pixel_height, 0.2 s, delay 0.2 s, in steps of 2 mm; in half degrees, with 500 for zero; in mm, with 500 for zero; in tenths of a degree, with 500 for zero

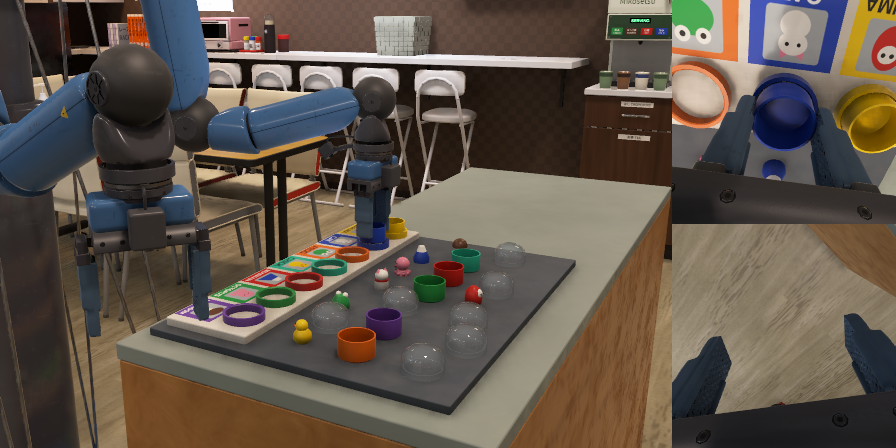R -189 287 701, 0 100 0, 93 0 38, 94. L 63 365 1285, 0 100 0, 55 0 84, 47. Base. Camera 1226, 0 27 96, 100 1 0

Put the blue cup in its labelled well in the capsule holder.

R148311470 L372231426500500500512
